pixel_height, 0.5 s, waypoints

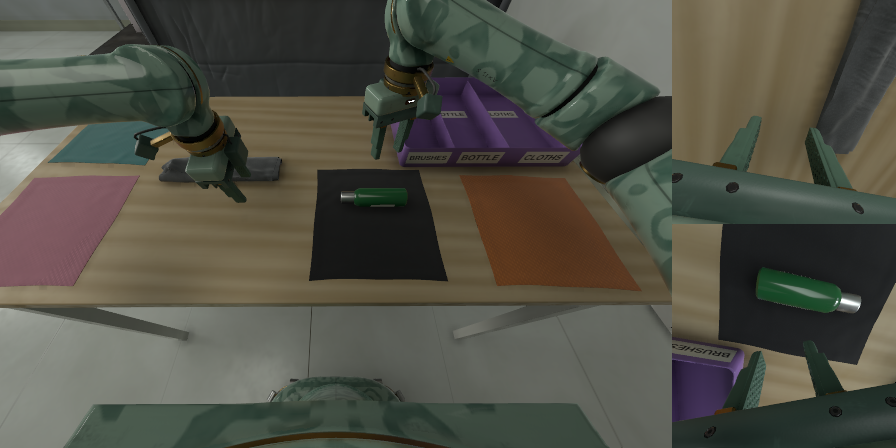R 103 301 373, -2 100 0, -90 -2 -43, 43. L -190 343 314, 5 99 16, 0 -16 99, 50. Base. Head 0 57. Camera 402, 0 84 54, 100 0 0

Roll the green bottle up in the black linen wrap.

R386147101 L240184059500500500500 B491415499 E499500
